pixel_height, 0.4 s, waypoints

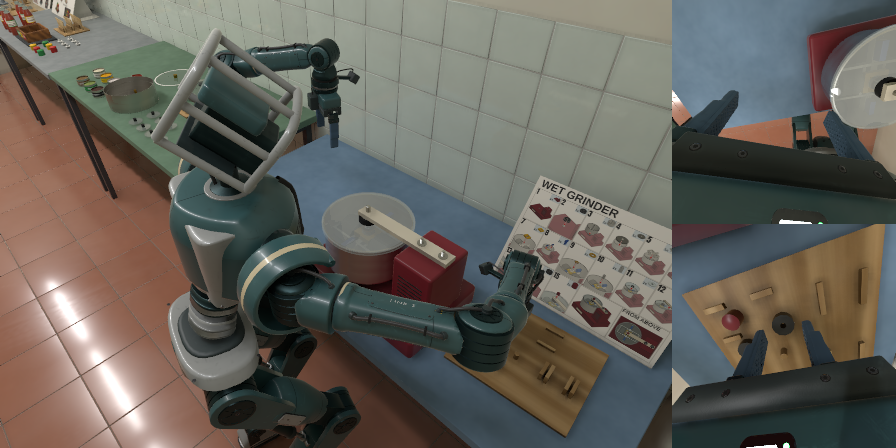R 361 896 654, 0 100 0, 73 0 69, 45. L -45 597 1086, -1 100 0, 31 0 -95, 110. Base. Camera 952, -2 65 76, 100 4 0

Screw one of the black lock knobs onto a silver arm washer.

R498336025500502501500 L326131355 B500500500
